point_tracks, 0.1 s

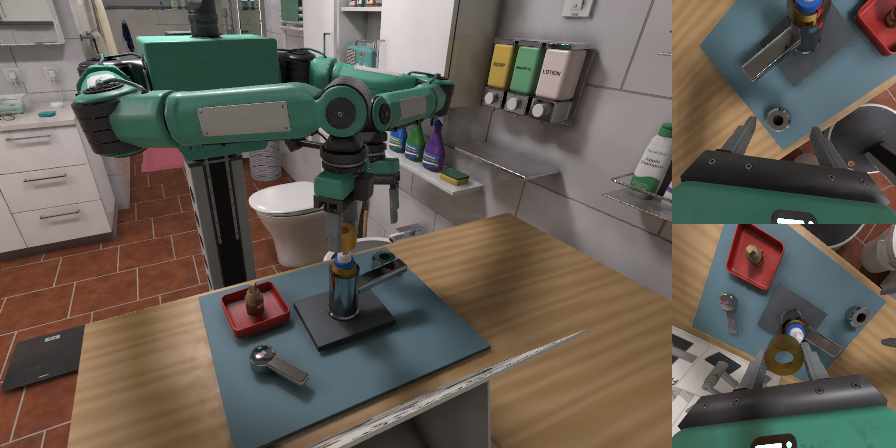R 10 19 619, -1 87 50, 40 -45 80, 49. L 80 -17 804, 9 96 28, -90 -4 43, 79. Base. Camera 531, 1 -87 -49
0: (342.3, 166.2, 0.559)
1: (332.4, 245.2, 0.592)
2: (348.7, 225.1, 0.647)
10: (369.2, 159.0, 0.770)
11: (351.2, 214.5, 0.825)
12: (395.1, 216.1, 0.783)
base: (0.000, 0.000, 0.000)

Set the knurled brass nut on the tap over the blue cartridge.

0: (356.1, 163.7, 0.573)
1: (347.9, 239.9, 0.608)
2: (359.3, 223.2, 0.656)
10: (370.8, 167.3, 0.806)
11: (353.6, 223.6, 0.837)
12: (398.4, 219.3, 0.828)
